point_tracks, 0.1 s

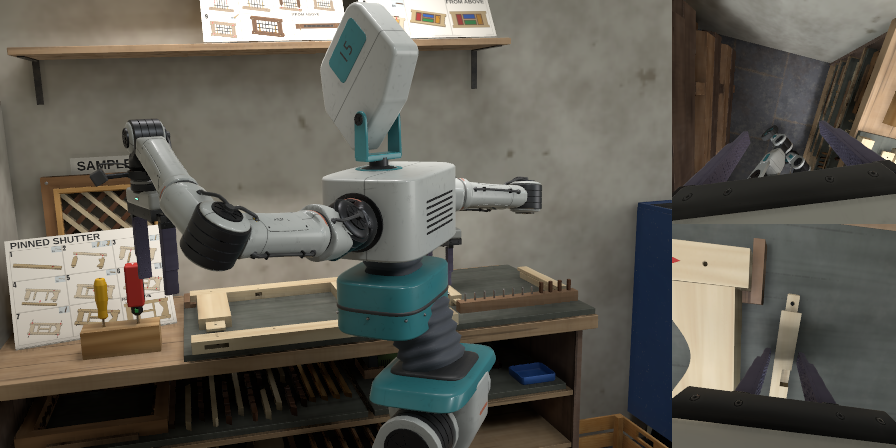R 319 179 2054, 4 98 18, 98 -7 17, 48. L -325 101 1213, 4 98 19, -57 -14 81, 128. Base. Camera 620, -4 -98 -19
0: (438.0, 243.1, 2.032)
1: (427.8, 282.0, 2.048)
2: (448.8, 280.2, 2.060)
10: (150.8, 213.6, 1.190)
11: (143.1, 270.5, 1.273)
12: (171.5, 287.1, 1.153)
base: (0.000, 0.000, 0.000)

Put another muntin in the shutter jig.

0: (438.1, 246.0, 2.033)
1: (427.8, 284.8, 2.050)
2: (448.8, 283.0, 2.062)
